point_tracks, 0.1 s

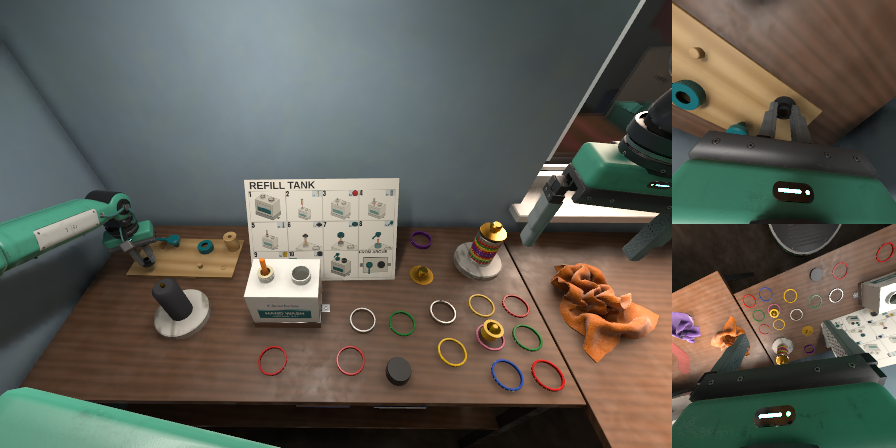R 305 22 367, 0 70 71, -98 -14 14, 110. L -553 102 863, -1 71 71, -91 29 -30, 19. Base. Camera 748, 0 -70 -71
0: (655.7, 157.4, 0.281)
1: (639.7, 248.5, 0.358)
2: (524.9, 233.3, 0.375)
10: (125.2, 229.7, 0.778)
11: (138.1, 260.2, 0.857)
12: (152.9, 255.9, 0.869)
base: (0.000, 0.000, 0.000)

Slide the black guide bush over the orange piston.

0: (656.4, 157.6, 0.281)
1: (640.2, 248.7, 0.358)
2: (525.3, 233.4, 0.375)
10: (130.7, 224.7, 0.749)
11: (144.0, 256.3, 0.829)
12: (158.2, 252.8, 0.838)
